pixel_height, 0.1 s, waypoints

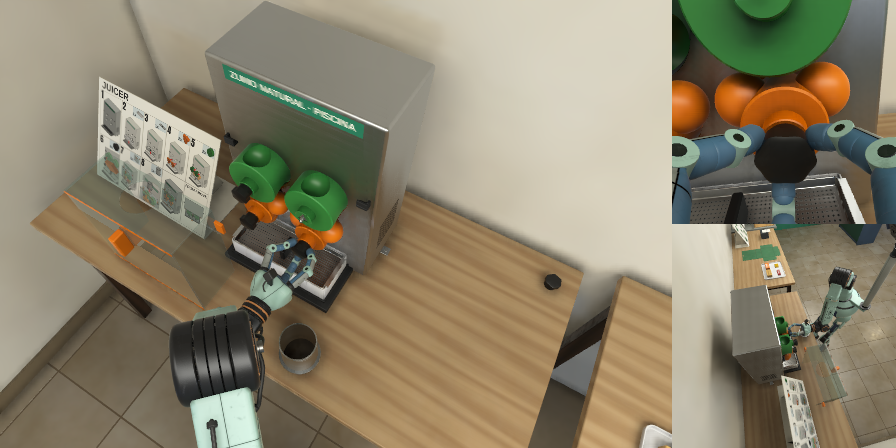R -65 895 494, 51 1 86, 68 61 -41, 33, tips 0 -24 145, 22 13 146, -21 12 146. Base. Camera 1095, 2 84 54, 100 -2 0

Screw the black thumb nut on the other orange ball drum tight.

R299250202516500525486t500524488i468481478m532483478 B501500500
